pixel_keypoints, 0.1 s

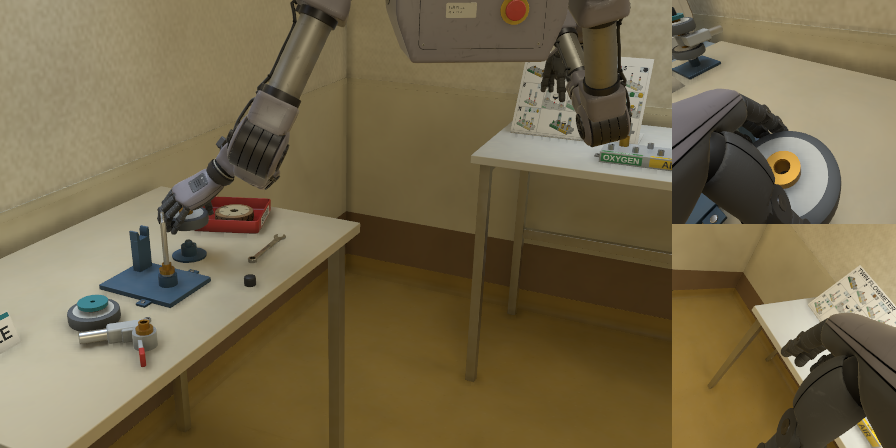R 549 -331 1939, 0 93 37, -5 -37 93, 96, tips 15 -12 123, 26 105 124, 5 106 125, -16 106 122, -40 102 103. L -343 -21 1768, -22 67 71, 88 -18 44, 95, tips 15 10 124, 25 -100 125, 5 -101 125, -15 -97 122, -38 -92 108. Base. Camera 737, 0 -93 -37

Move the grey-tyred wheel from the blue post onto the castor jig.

R721230500 L354395491369448490327459493t502468504i499518502m500513500r500504501l501500500 B500500500
